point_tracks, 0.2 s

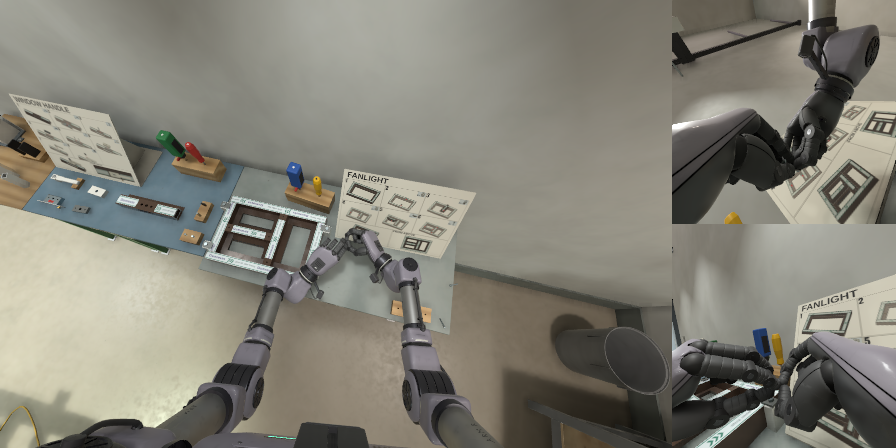R 33 54 863, -82 -8 57, 2 -99 -10, 0, tips 15 39 108, 21 50 110, 5 44 64, -12 42 58, -28 39 52. L 23 68 844, 52 -58 63, -49 41 77, 0, tips 15 -40 124, 21 -55 125, 5 -51 125, -11 -40 63, -27 -38 57. Base. Camera 944, 0 -36 -93
0: (375.7, 242.5, 0.794)
1: (344.4, 241.1, 0.864)
2: (344.6, 235.5, 0.862)
3: (0.015, 0.039, 0.108)
4: (0.021, 0.050, 0.110)
5: (0.005, 0.044, 0.064)
6: (-0.012, 0.042, 0.058)
7: (-0.028, 0.039, 0.052)
10: (322.6, 267.0, 0.768)
11: (340.3, 243.8, 0.852)
12: (343.2, 241.8, 0.836)
13: (0.015, -0.040, 0.124)
14: (0.021, -0.055, 0.125)
15: (0.005, -0.051, 0.125)
16: (-0.011, -0.040, 0.063)
17: (-0.027, -0.038, 0.057)
base: (0.000, 0.000, 0.000)

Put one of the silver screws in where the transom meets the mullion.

3: (0.014, 0.039, 0.108)
4: (0.021, 0.049, 0.110)
6: (-0.011, 0.041, 0.058)
7: (-0.027, 0.038, 0.053)
10: (322.2, 267.3, 0.768)
11: (340.0, 244.1, 0.851)
12: (342.9, 242.1, 0.836)
13: (0.015, -0.043, 0.123)
14: (0.021, -0.053, 0.125)
15: (0.005, -0.050, 0.125)
16: (-0.011, -0.041, 0.062)
17: (-0.027, -0.039, 0.055)
